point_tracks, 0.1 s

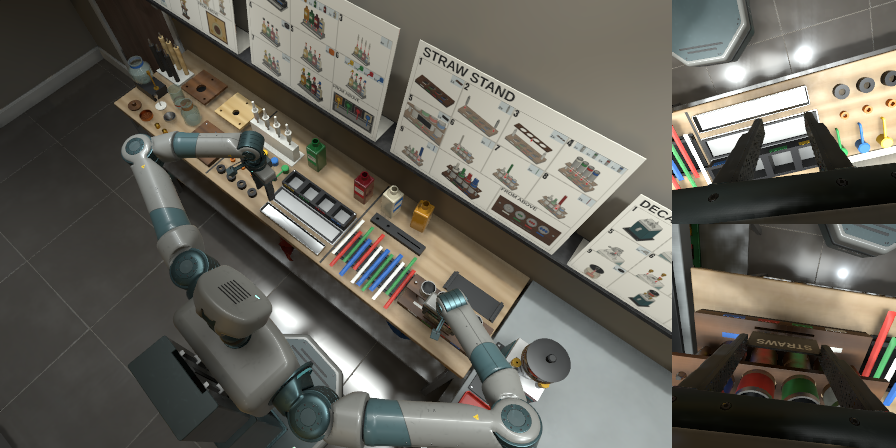R 335 313 1406, 9 38 92, -77 -57 31, 99. L -246 -115 1514, 2 45 89, -68 -64 34, 55. Base. Camera 1488, -2 -46 -89
0: (443.9, 312.8, 1.295)
1: (454.2, 331.5, 1.388)
2: (423.4, 308.3, 1.424)
10: (258.4, 170.8, 1.407)
11: (257.8, 183.5, 1.527)
12: (271.3, 196.9, 1.501)
base: (0.000, 0.000, 0.000)

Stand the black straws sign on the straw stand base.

0: (443.2, 313.6, 1.301)
1: (452.3, 331.0, 1.395)
2: (424.2, 309.7, 1.429)
10: (258.5, 170.8, 1.407)
11: (257.8, 183.5, 1.527)
12: (271.4, 196.9, 1.501)
